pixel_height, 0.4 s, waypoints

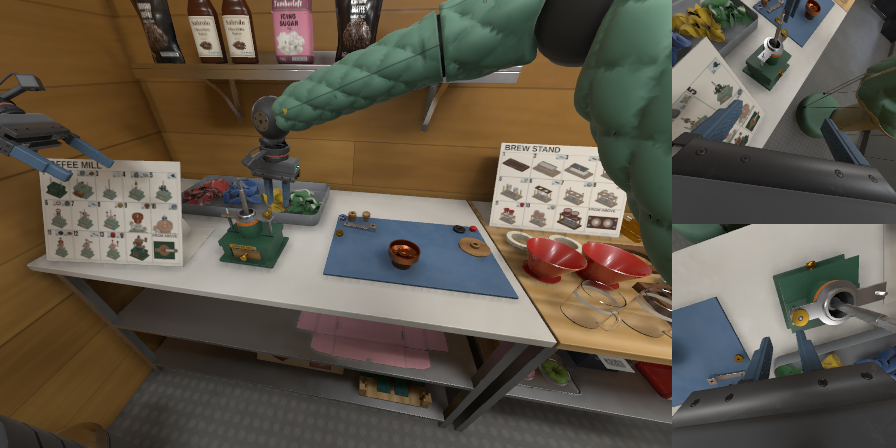R -157 303 539, -8 100 1, -97 -8 21, 34. L -521 175 451, 69 72 4, 21 -15 -96, 110. Camera 487, 0 58 82, 100 -1 0

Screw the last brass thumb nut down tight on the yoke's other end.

R319214111501443494504 L086166311
